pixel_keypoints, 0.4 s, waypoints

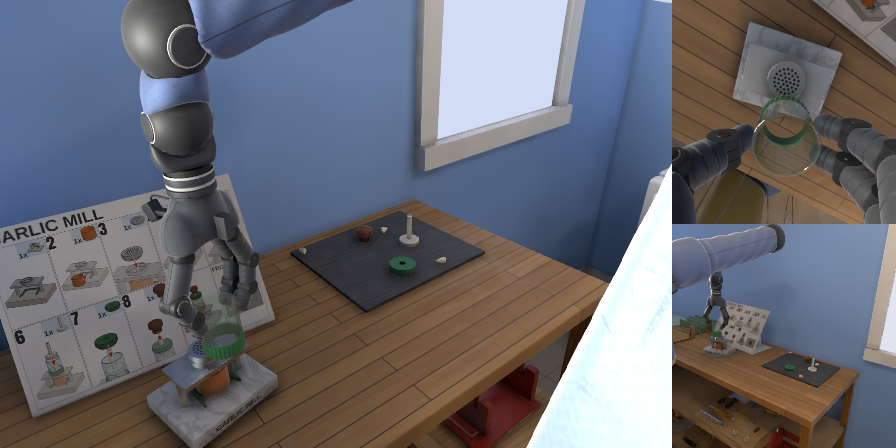R -166 118 651, 5 89 45, 46 -42 78, 49, tips 0 -36 176, 15 35 178, -15 35 178. Base. Camera 583, -5 -89 -45

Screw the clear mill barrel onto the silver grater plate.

R350511522354639530379608511t500512497i500491498m500491498 B500500500
